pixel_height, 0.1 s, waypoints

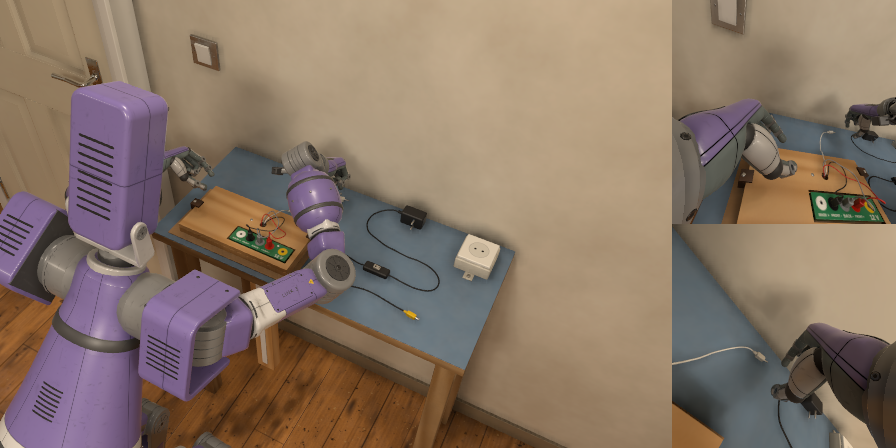R 40 1116 1196, 33 94 -6, 36 -7 93, 20, tips 15 23 124, 15 71 125, 7 43 74, -10 40 66. L -287 1056 1167, 75 64 -17, -22 0 -98, 20, tips 15 -22 124, 15 -71 125, 7 -43 74, -10 -40 66. Base. Camera 1202, 2 72 70, 100 -3 0

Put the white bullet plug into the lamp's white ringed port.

R338190056485491470499t500500500i500500500m500500500r500500500 L204178145500501501499t500499500i499500500m500500500r500500500 B500500500
